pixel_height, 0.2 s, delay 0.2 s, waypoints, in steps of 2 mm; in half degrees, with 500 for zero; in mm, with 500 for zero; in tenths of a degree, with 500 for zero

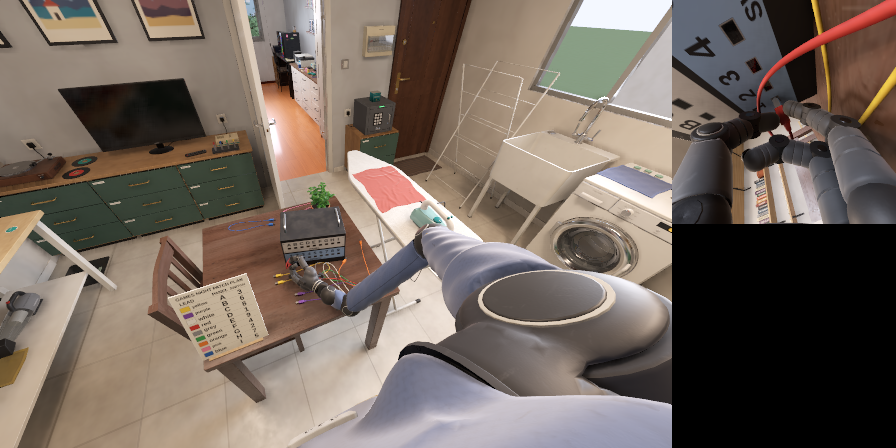R -220 917 683, -73 10 68, -27 87 -42, 0, tips 0 -17 166, 15 8 175, -15 -25 119. Base. Camera 1731, 0 69 72, 100 0 0

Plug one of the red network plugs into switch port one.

R289263407500500500501t500505498i500489495m500500500 B500500500
